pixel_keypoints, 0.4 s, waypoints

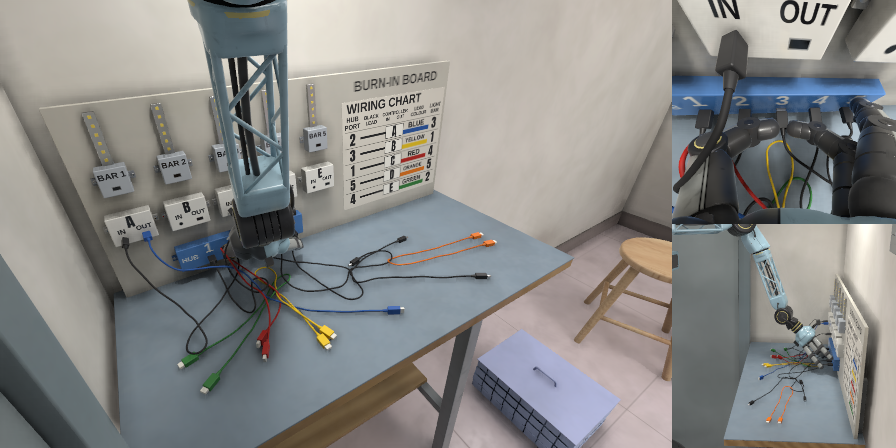R -184 51 793, -25 22 94, 90 -30 31, 8, tips 0 -18 159, 30 94 177, 0 13 161, -30 94 177. Camera 505, -3 -86 -51

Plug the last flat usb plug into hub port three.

R422512513416529513425525510t500524483i500499500m500464472r500500500
